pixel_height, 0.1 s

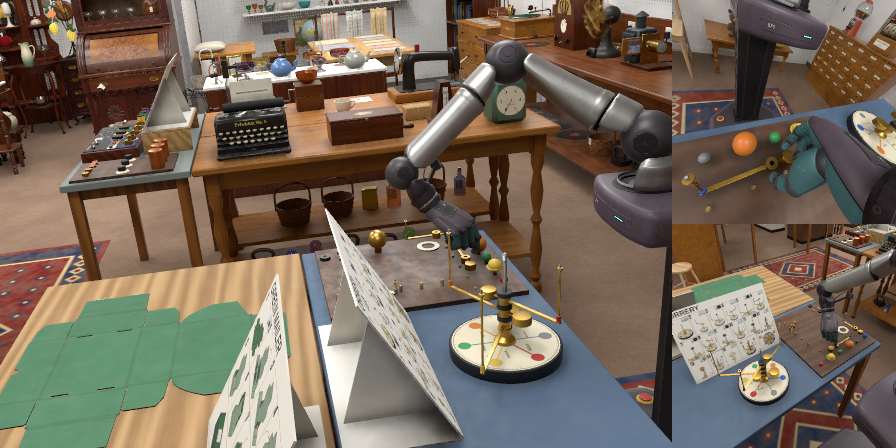R 243 679 1516, 17 96 22, 80 0 -60, 22, tips 15 21 125, 15 73 125, 7 43 74, -10 40 66, -22 39 59. Base. Camera 736, -3 36 93, 100 9 0

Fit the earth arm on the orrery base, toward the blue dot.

R464251042499493501491t501508498i501493499m500500498r500501498l501500498 B500500500
